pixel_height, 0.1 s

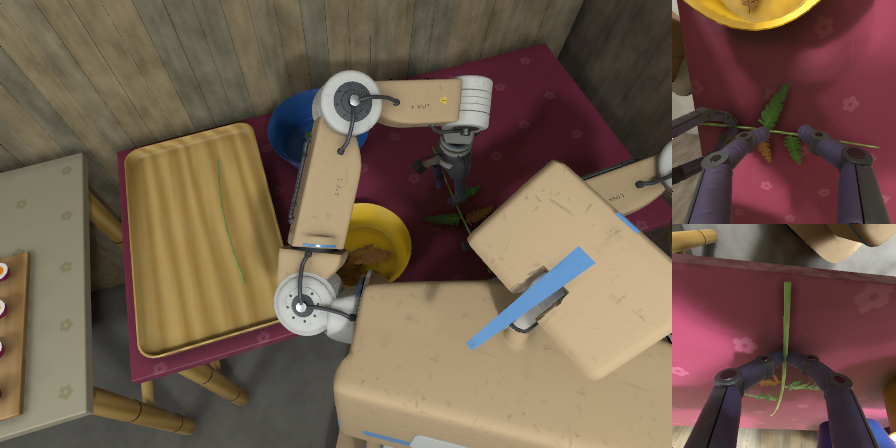R 260 932 458, -14 91 39, -95 0 -33, 0, tips 0 -7 146, 0 9 146. L 190 851 541, 2 100 -5, -41 5 91, 31, tips 0 24 146, 0 -23 147. Base. Camera 949, -5 88 48, 100 6 0

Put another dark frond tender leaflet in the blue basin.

R475240017500500500499t500506497i500490496 L459186075504495497501t500500500i500500500 B500500500
